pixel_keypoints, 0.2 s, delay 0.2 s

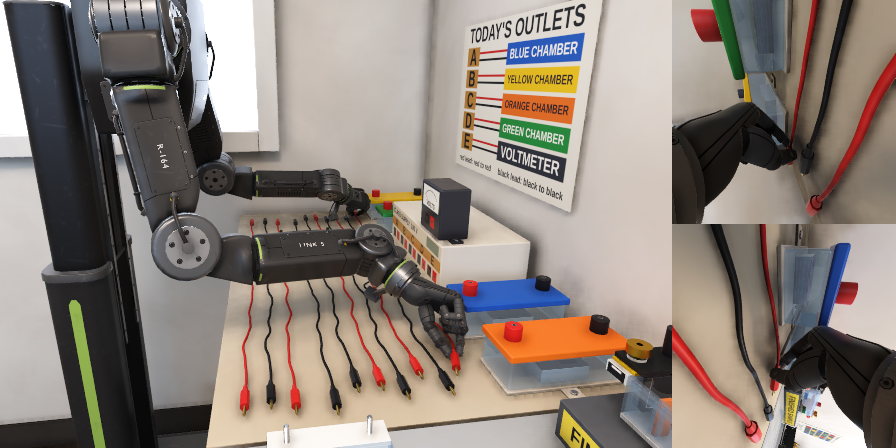R 176 190 716, 15 84 -53, 99 -8 15, 0, tips 18 35 104, 14 50 106, 5 37 56, -8 35 49, -18 34 45. L 60 -32 1428, -10 39 92, -99 7 -14, 0, tips 13 -30 104, 14 -47 105, 5 -37 57, -8 -34 51, -18 -34 46. Base. Camera 410, 0 -95 -30

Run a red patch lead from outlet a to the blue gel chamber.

R594579500t500505498i501492497m500500501r500500500l500500500 L525457500514483500523482500t501495499i501505499m500500500r500500500l500500500 B500500500
